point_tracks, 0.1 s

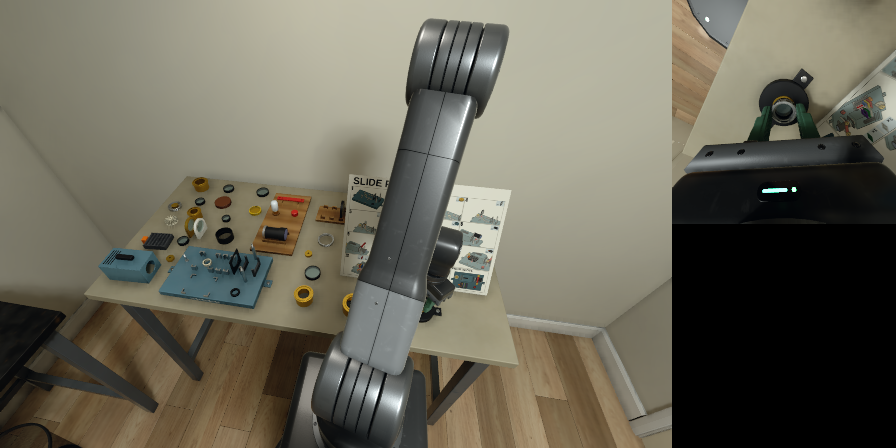R 227 204 801, 0 71 70, -53 -60 60, 35. Base. Camera 751, 0 -71 -70
0: (430.9, 273.1, 0.717)
1: (428.1, 308.0, 0.785)
2: (413.6, 292.5, 0.817)
base: (0.000, 0.000, 0.000)

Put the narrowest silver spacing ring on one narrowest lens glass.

0: (430.5, 274.4, 0.720)
1: (426.5, 307.5, 0.791)
2: (414.7, 294.9, 0.818)
